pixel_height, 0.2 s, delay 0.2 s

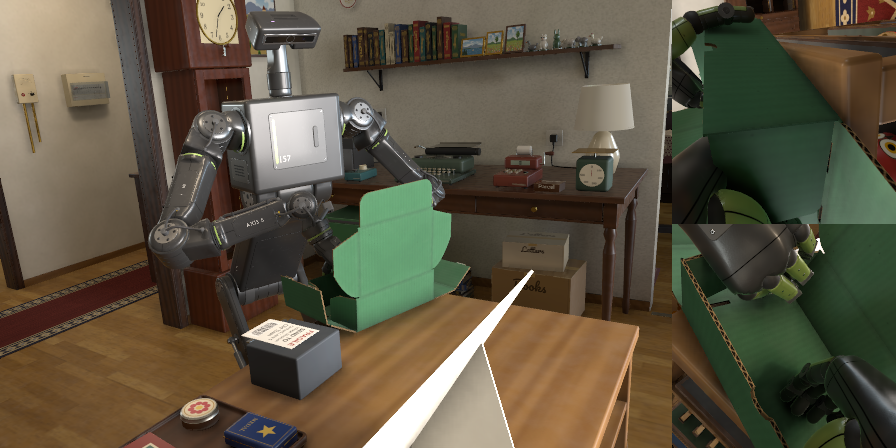R -18 466 1178, -13 99 7, 91 15 -39, 65, tips 15 9 124, 21 92 125, 4 86 125, -13 86 122, -27 88 109. L 148 456 1201, 50 56 -66, 79 1 61, 0, tips 14 -39 124, 21 -51 126, 4 -51 123, -13 -51 122, -28 -49 110. Base. Camera 490, -2 25 97, 100 7 0

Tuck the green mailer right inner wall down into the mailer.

R341286040501497504492t500501501i500489500m500496501r501495500l500495500 L415284022501499500500t506464481i497522489m501507496r501505498l501502499 B500500500
